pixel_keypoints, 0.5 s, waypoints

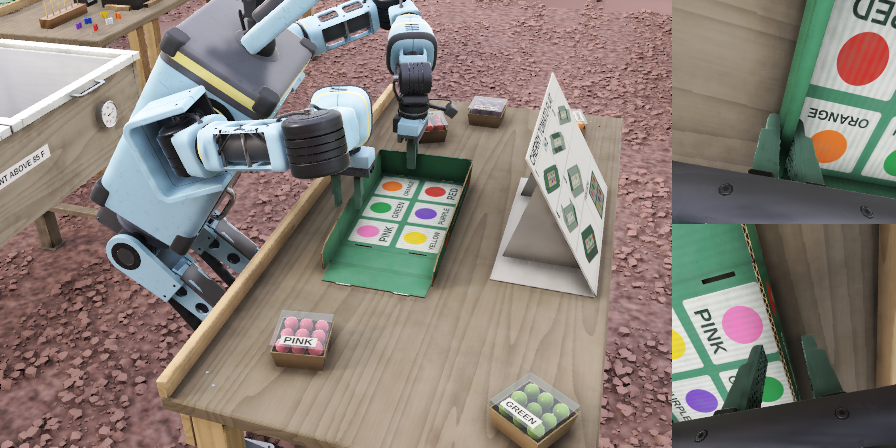R 26 -49 1537, 6 85 53, -94 -13 31, 34. L 180 -147 1719, 3 85 53, -32 51 -80, 9. Base. Camera 1636, -4 -85 -53

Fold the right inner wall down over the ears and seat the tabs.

R550363486562432501546429498 L576337501574409503576404499 B500500500
